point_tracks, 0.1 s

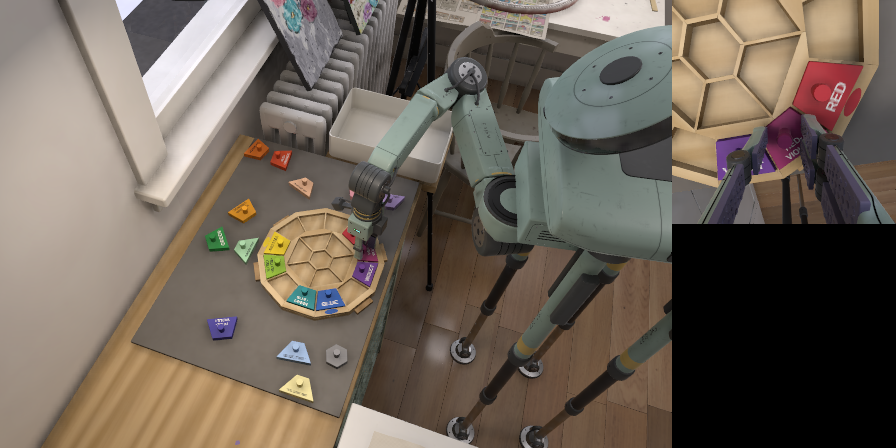R 66 56 1329, -2 58 81, 50 -70 51, 33. Base. Camera 1172, 2 -58 -82
0: (365.2, 216.7, 1.231)
1: (356.9, 253.7, 1.315)
2: (367.2, 238.0, 1.343)
base: (0.000, 0.000, 0.000)

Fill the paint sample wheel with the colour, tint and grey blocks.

0: (365.2, 213.5, 1.223)
1: (356.4, 251.7, 1.306)
2: (367.7, 234.5, 1.335)
